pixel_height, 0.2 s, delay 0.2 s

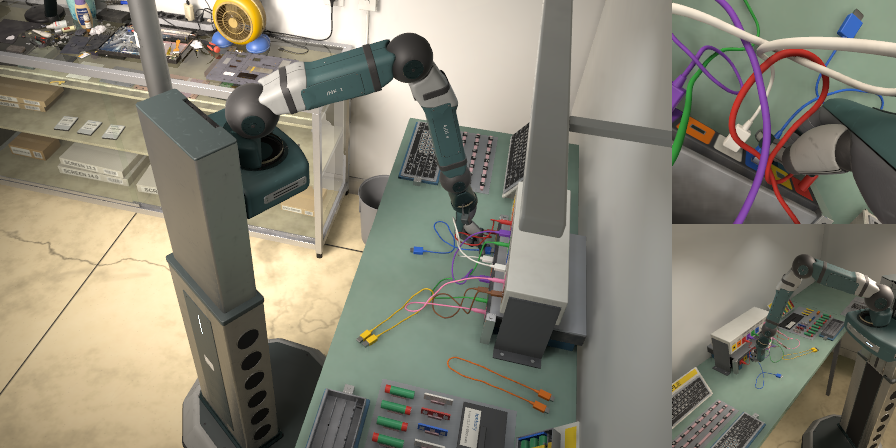R 407 1184 1169, 83 53 -20, -45 83 33, 0, tips 49 58 112, 20 59 124, 5 40 64. Base. Camera 1255, 0 69 72, 100 0 0

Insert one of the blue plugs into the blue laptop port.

R495241074500499498500t483505501i500485494m500500500 B500500500
